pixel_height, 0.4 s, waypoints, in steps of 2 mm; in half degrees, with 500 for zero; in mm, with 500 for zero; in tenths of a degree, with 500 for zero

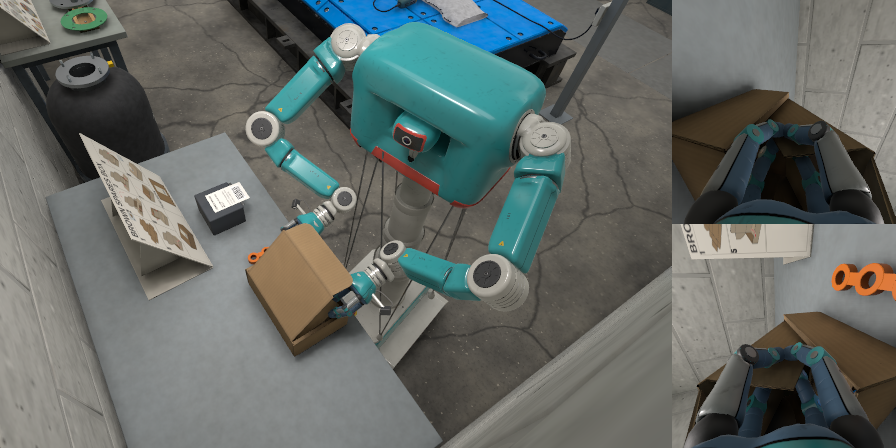R -100 989 648, -77 30 -56, 59 67 -45, 1, tips 0 -7 120, 7 0 122, 0 8 122, -7 0 122. L 34 995 466, -77 31 -56, 24 -67 -70, 3, tips 0 6 120, 6 0 122, 0 -10 120, -8 0 122. Base. Camera 1953, 4 80 60, 100 -5 0

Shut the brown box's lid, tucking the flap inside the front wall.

R281248480501499498499t500513492i472501476m500473479r527501477 L331312480502503497503t500501499i501500499m500498500r499500499 B500500500
